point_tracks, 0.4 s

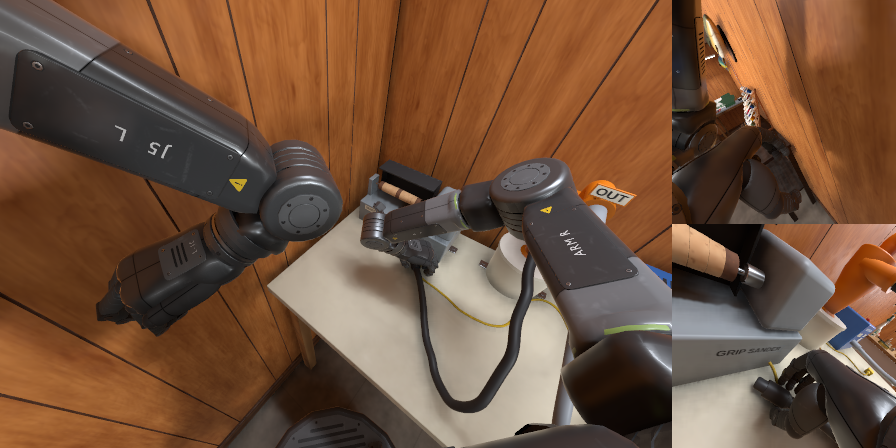R 230 115 751, 17 63 76, 99 -12 -12, 32, tips 15 23 124, 21 70 125, 4 70 125, -13 71 122, -28 71 109. L -203 87 317, -40 57 72, 79 -18 59, 50, tips 15 -14 124, 24 -79 125, 6 -80 125, -10 -40 66, -22 -39 60. Base. Head -9 46. Camera 1464, 0 -69 -72
0: (417.2, 238.5, 0.660)
1: (405.1, 263.7, 0.754)
2: (423.4, 261.8, 0.748)
3: (0.015, 0.023, 0.124)
4: (0.021, 0.070, 0.125)
5: (0.004, 0.070, 0.125)
6: (-0.013, 0.071, 0.122)
7: (-0.028, 0.071, 0.109)
10: (161.3, 244.5, 0.231)
11: (200.3, 284.9, 0.337)
12: (133.5, 304.7, 0.296)
13: (0.015, -0.014, 0.124)
14: (0.024, -0.079, 0.125)
15: (0.006, -0.080, 0.125)
16: (-0.010, -0.040, 0.066)
17: (-0.022, -0.039, 0.060)
base: (0.000, 0.000, 0.000)
head: (-0.159, 0.800)

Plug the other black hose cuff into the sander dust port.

0: (416.9, 238.7, 0.661)
1: (405.0, 263.8, 0.755)
2: (423.1, 261.9, 0.749)
3: (0.015, 0.022, 0.124)
4: (0.021, 0.069, 0.125)
6: (-0.012, 0.071, 0.122)
7: (-0.028, 0.072, 0.109)
10: (161.3, 244.5, 0.231)
11: (200.4, 284.8, 0.338)
12: (133.3, 304.7, 0.296)
13: (0.015, -0.015, 0.124)
15: (0.007, -0.080, 0.125)
16: (-0.010, -0.041, 0.065)
17: (-0.021, -0.039, 0.059)
